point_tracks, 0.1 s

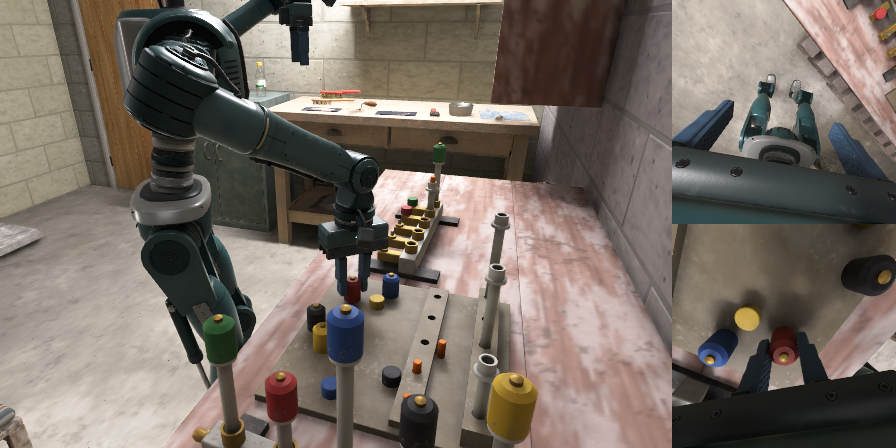R 29 109 788, 0 92 40, -92 15 -36, 29. L -89 -407 1097, 0 92 40, 25 39 -89, 110. Base. Camera 458, 0 -92 -40
0: (352.7, 222.4, 0.740)
1: (363.9, 281.8, 0.797)
2: (338.6, 287.4, 0.780)
10: (296.9, 3.4, 1.049)
11: (303.8, 59.3, 1.039)
12: (294.3, 56.2, 1.155)
base: (0.000, 0.000, 0.000)

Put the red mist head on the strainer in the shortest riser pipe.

0: (359.4, 205.0, 0.745)
1: (362.9, 266.8, 0.797)
2: (352.5, 268.9, 0.790)
10: (297.0, 3.2, 1.049)
11: (303.8, 59.1, 1.040)
12: (294.4, 56.0, 1.155)
